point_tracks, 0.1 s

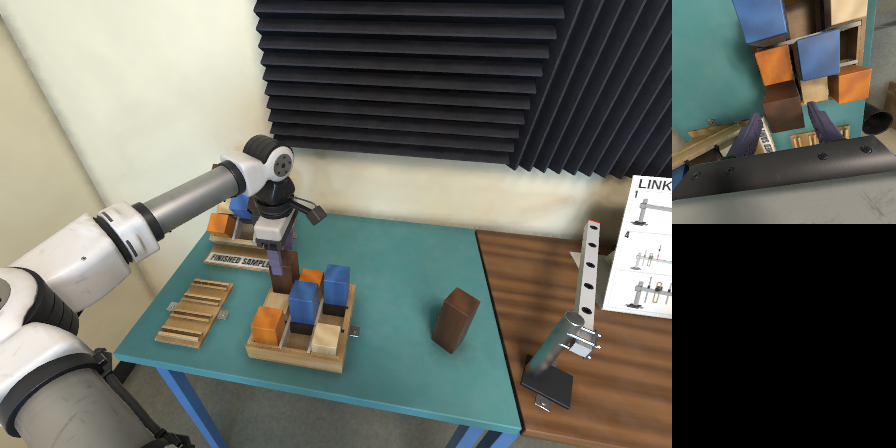R -109 67 666, 0 77 63, -18 62 -76, 64. Base. Camera 612, 0 -78 -63
0: (275.1, 208.7, 0.590)
1: (287.8, 241.7, 0.698)
2: (275.6, 270.1, 0.634)
base: (0.000, 0.000, 0.000)

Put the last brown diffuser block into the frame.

0: (290.9, 201.5, 0.568)
1: (303.1, 234.9, 0.680)
2: (288.5, 268.1, 0.607)
